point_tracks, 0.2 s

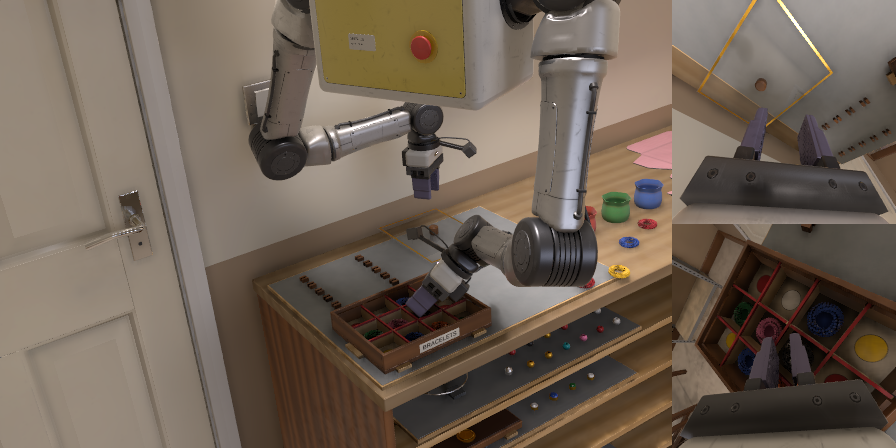R 158 154 1522, -63 71 31, 27 -17 95, 18. L 203 -79 1777, 10 90 43, -45 43 -79, 40. Base. Camera 864, -11 -90 -43
0: (459.6, 259.5, 1.485)
1: (415.6, 305.8, 1.504)
2: (418.9, 300.5, 1.540)
10: (422.5, 137.5, 1.726)
11: (420.7, 193.3, 1.754)
12: (430.3, 182.8, 1.801)
base: (0.000, 0.000, 0.000)

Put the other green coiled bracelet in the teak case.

0: (463.8, 240.3, 1.474)
1: (419.7, 287.1, 1.496)
2: (423.0, 281.9, 1.531)
10: (422.5, 137.5, 1.726)
11: (420.7, 193.2, 1.754)
12: (430.3, 182.8, 1.801)
